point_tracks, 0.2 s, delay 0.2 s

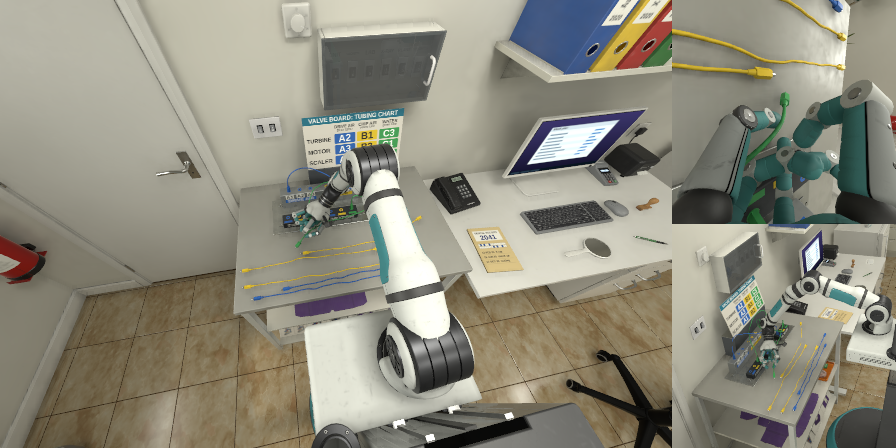R -132 33 1011, -57 75 33, -73 -65 21, 26, tips 0 -17 146, 26 -8 108, 16 21 108, -12 16 147, 20 7 93. Base. Camera 1732, 0 -59 -81
0: (319.1, 208.5, 0.972)
1: (307.1, 234.6, 1.006)
2: (299.2, 227.3, 1.016)
3: (0.000, -0.017, 0.146)
4: (0.026, -0.008, 0.108)
5: (0.016, 0.021, 0.108)
6: (-0.012, 0.016, 0.147)
7: (0.020, 0.007, 0.093)
base: (0.000, 0.000, 0.000)

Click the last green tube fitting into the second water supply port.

0: (317.4, 205.0, 0.966)
1: (306.8, 231.8, 1.003)
2: (298.3, 224.9, 1.011)
3: (0.000, -0.017, 0.145)
4: (0.026, -0.008, 0.109)
5: (0.016, 0.022, 0.108)
7: (0.020, 0.007, 0.094)
